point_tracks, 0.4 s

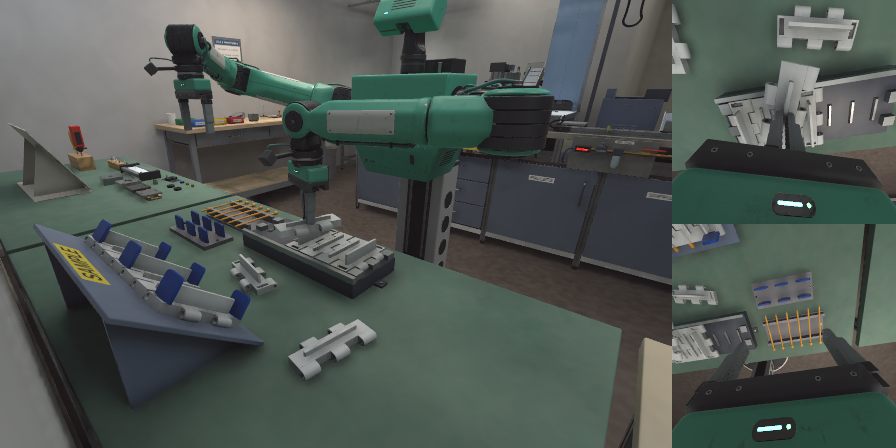R -373 -262 913, 0 93 38, -75 -25 62, 110. L -61 -15 751, 1 93 37, -48 -32 82, 5. Base. Camera 409, 0 -93 -38
0: (190.1, 78.4, 0.867)
1: (210.0, 128.3, 0.873)
2: (186.1, 124.9, 0.953)
10: (305.8, 162.7, 0.707)
11: (305.6, 214.5, 0.762)
12: (310.2, 217.9, 0.741)
base: (0.000, 0.000, 0.000)

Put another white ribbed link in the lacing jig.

0: (190.1, 78.4, 0.868)
1: (209.9, 128.4, 0.873)
2: (186.1, 124.9, 0.953)
10: (296.9, 162.6, 0.807)
11: (296.5, 208.8, 0.858)
12: (301.7, 210.7, 0.845)
